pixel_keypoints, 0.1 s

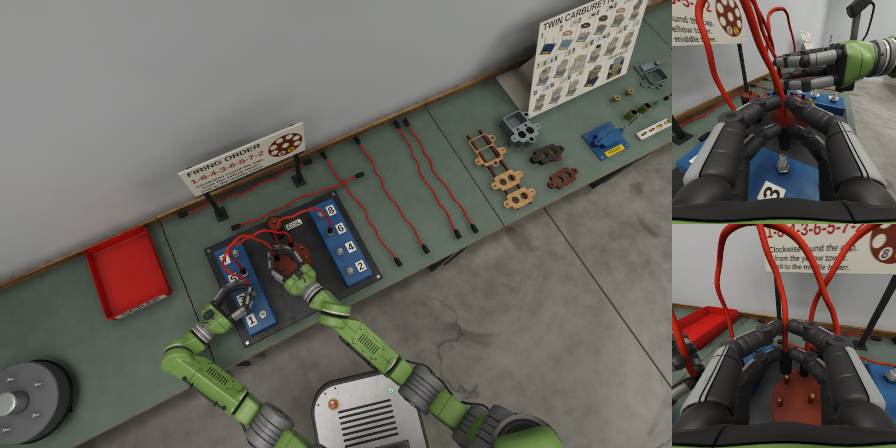R -179 89 1187, -70 -61 37, 71 -66 25, 2, tips 18 -7 147, 18 11 147, -18 12 146, -18 -9 146. L -259 187 1176, 65 -68 35, 76 63 -20, 2, tips 18 8 148, 18 -11 148, -18 -9 146, -18 11 146. Base. Camera 1354, 3 -32 -95

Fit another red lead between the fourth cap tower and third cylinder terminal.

R463583503434545504438540502t500524487i500465479m500469482r500530482 L380642501411595502408591501t501473484i500537477m500531482r500470483 B500500500
